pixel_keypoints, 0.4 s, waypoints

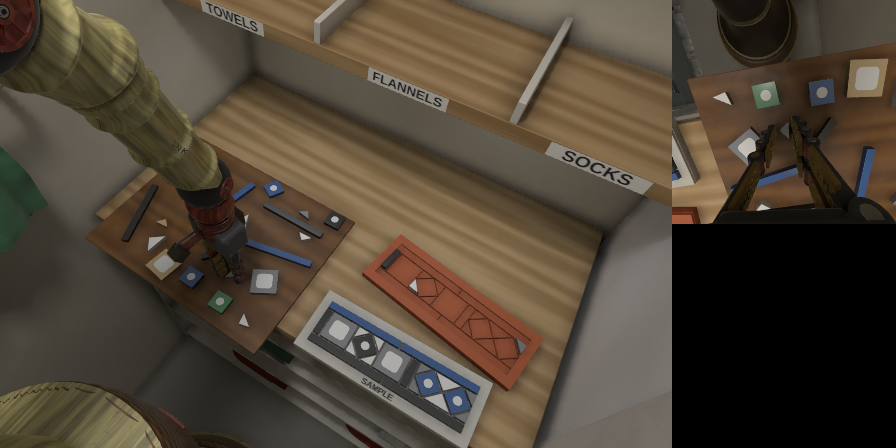R -207 92 910, -4 56 83, -77 -54 34, 24. Base. Camera 845, 3 -56 -83

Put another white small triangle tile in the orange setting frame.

R386519500401575502390561497
